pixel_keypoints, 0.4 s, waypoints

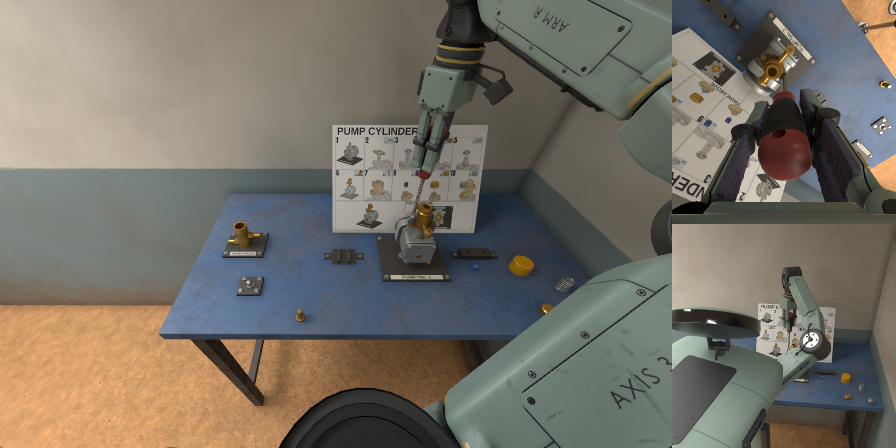R 177 -128 470, -1 73 68, -73 46 -51, 31. Base. Camera 532, 0 -73 -69

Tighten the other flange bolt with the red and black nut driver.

R612293500601390508583406492 B500500500
